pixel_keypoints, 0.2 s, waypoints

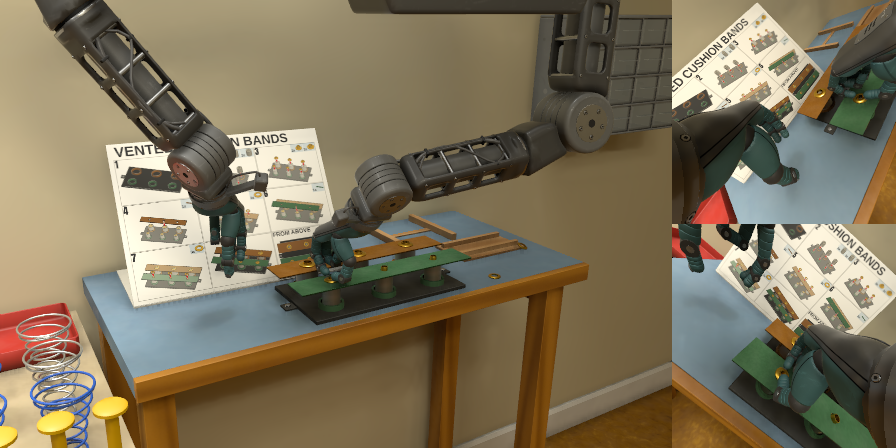R -7 97 1134, -2 94 35, -61 -29 74, 4, tips 18 33 106, 18 60 107, 6 43 74, -10 40 66. L -170 60 1073, 1 95 31, 0 31 -95, 51, tips 15 -14 125, 24 -80 125, 7 -80 125, -10 -40 66. Base. Camera 500, 0 -95 -31

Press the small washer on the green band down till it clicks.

R497496503499595504493589501t500500501i500501501m499500501r500501501 L392448500393566498399541502t500501500i500500500m500500500r500500499 B500500500
